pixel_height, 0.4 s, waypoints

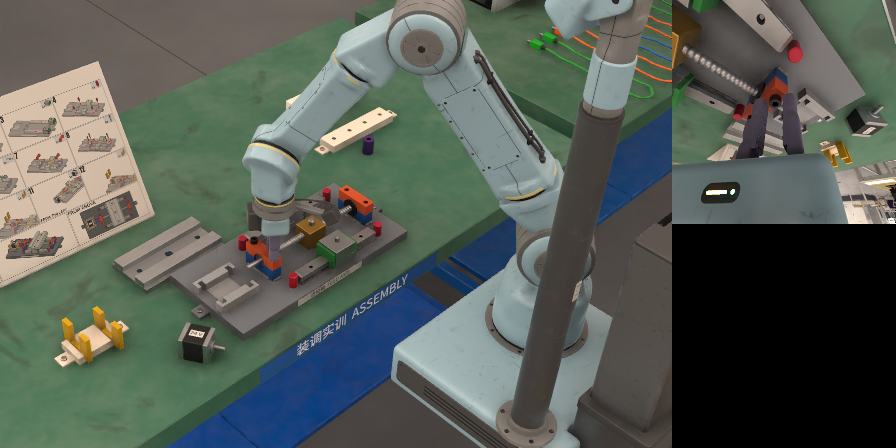R -51 1137 1316, 0 100 -1, 16 -1 -99, 19. Base. Camera 1217, 3 63 77, 100 -4 0

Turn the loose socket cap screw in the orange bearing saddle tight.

R276249080500390501500 B500500500
